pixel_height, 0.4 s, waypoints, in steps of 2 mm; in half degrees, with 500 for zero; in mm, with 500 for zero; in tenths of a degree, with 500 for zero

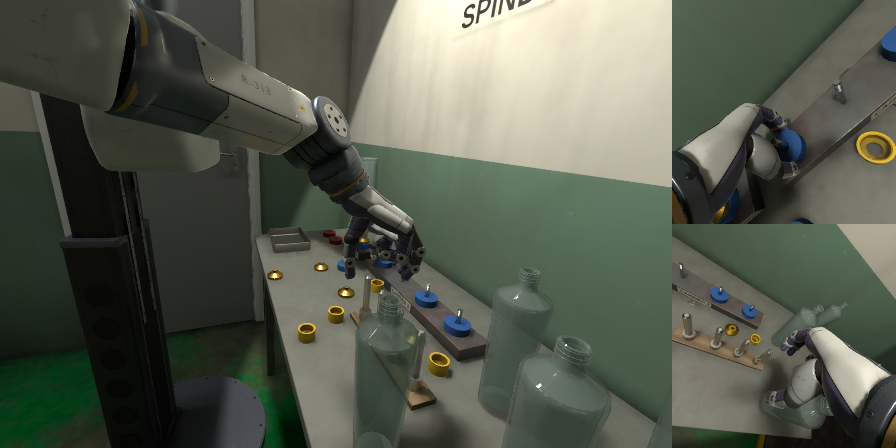R 73 204 424, 0 100 0, 99 0 15, 70, tips 15 4 124, 24 90 125, 7 89 126, -10 41 66, -21 39 60. L 176 399 902, 0 100 -1, -99 0 -14, 47, tips 17 -13 125, 24 -75 125, 6 -74 125, -10 -43 56, -22 -42 51. Base. Camera 1166, 1 30 95, 100 -4 0

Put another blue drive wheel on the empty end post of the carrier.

R377269481500500500501t500500500i500501500m500500500l500500500 L385251398500500500530t499514500i500482500m500482499r500502504l500501503 B500500500
